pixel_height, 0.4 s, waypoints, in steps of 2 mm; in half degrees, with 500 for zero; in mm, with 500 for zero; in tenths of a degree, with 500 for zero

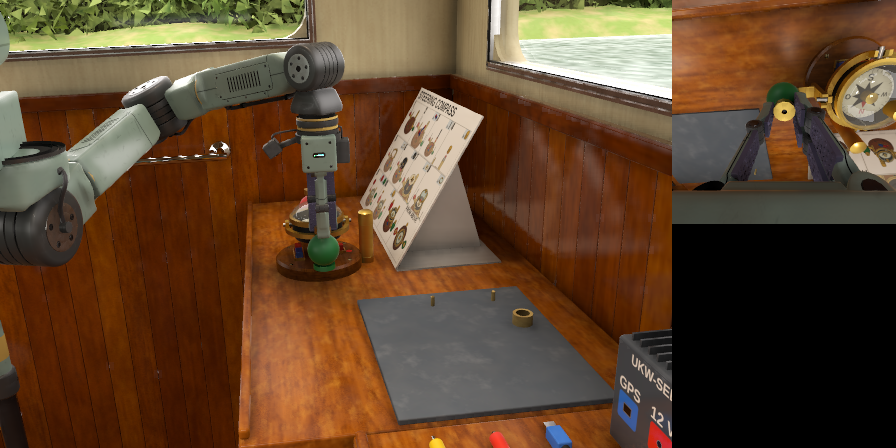R -34 328 990, 1 100 0, -3 0 100, 25. Base. Camera 1266, -1 32 95, 100 4 0

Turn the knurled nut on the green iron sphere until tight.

R321222470500498501511 B500500500
